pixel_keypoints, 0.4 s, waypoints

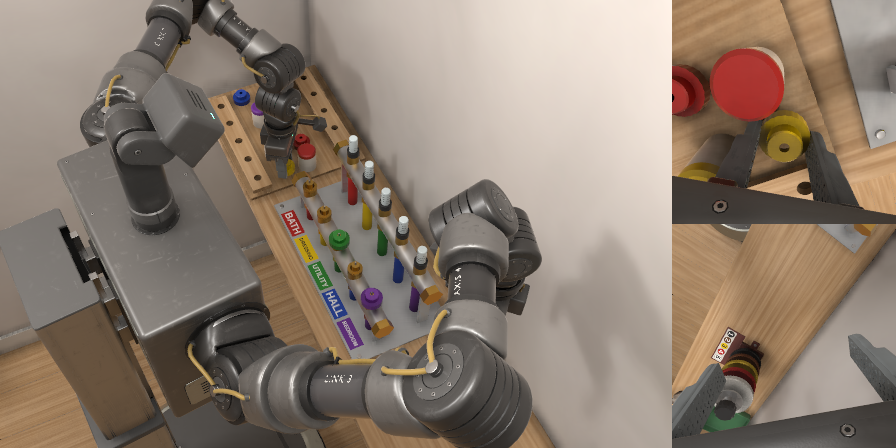R 217 148 1168, 1 59 81, 34 -76 55, 110. L -116 -134 1809, 2 59 81, -19 80 -57, 40. Base. Camera 1422, -1 -59 -81

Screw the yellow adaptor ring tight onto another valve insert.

R658584500 L446333465451402468446377466 B500500500
